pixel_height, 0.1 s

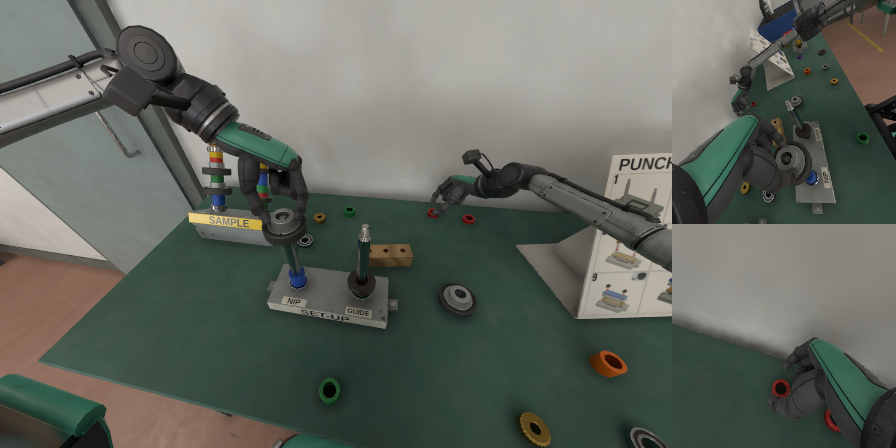R 273 407 517, -50 86 9, 18 0 98, 28, tips 15 17 124, 15 76 126, 6 43 74, -10 40 66, -21 39 60. L -91 220 266, 3 98 -20, -99 -1 -15, 19, tips 16 -22 124, 16 -69 125, 7 -45 63, -10 -43 56, -22 -42 51. Base. Head 13 33. Camera 445, -3 67 74, 100 4 0

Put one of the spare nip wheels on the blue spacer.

R435204038500500500502t500499500i500501500m500500500r500500500l499500500 L283219214490500498485t501483496i502516496m500500500r500500500l500500500 B500500500
